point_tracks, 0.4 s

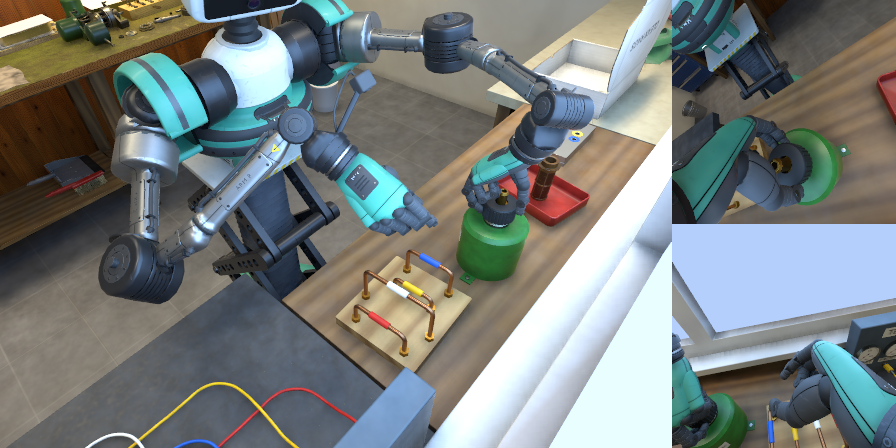R 130 -20 655, 69 31 65, 36 63 -69, 17, tips 15 24 124, 15 70 125, 6 44 74, -10 40 66, -21 39 59. L 296 -33 796, 26 79 56, 77 18 -61, 53, tips 16 -11 124, 24 -80 125, 6 -79 126, -10 -43 56, -22 -42 51. Base. Camera 1544, -6 -72 -69
0: (370.5, 179.5, 0.577)
1: (415.9, 202.2, 0.667)
2: (428.3, 217.4, 0.642)
3: (0.015, 0.024, 0.124)
4: (0.015, 0.070, 0.125)
5: (0.006, 0.044, 0.074)
6: (-0.010, 0.040, 0.066)
7: (-0.021, 0.039, 0.059)
10: (494.2, 146.1, 0.729)
11: (518.5, 207.9, 0.774)
12: (478.3, 201.7, 0.818)
13: (0.016, -0.011, 0.124)
14: (0.024, -0.080, 0.125)
15: (0.006, -0.079, 0.126)
16: (-0.010, -0.043, 0.056)
17: (-0.022, -0.042, 0.051)
base: (0.000, 0.000, 0.000)

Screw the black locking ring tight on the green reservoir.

0: (370.3, 179.4, 0.577)
1: (415.8, 202.2, 0.667)
2: (428.1, 217.2, 0.642)
4: (0.015, 0.069, 0.125)
5: (0.006, 0.043, 0.074)
6: (-0.010, 0.040, 0.065)
10: (493.7, 146.0, 0.729)
11: (520.8, 207.8, 0.771)
12: (476.6, 201.4, 0.820)
13: (0.016, -0.007, 0.124)
14: (0.024, -0.083, 0.126)
15: (0.006, -0.082, 0.126)
16: (-0.011, -0.044, 0.055)
17: (-0.022, -0.042, 0.050)
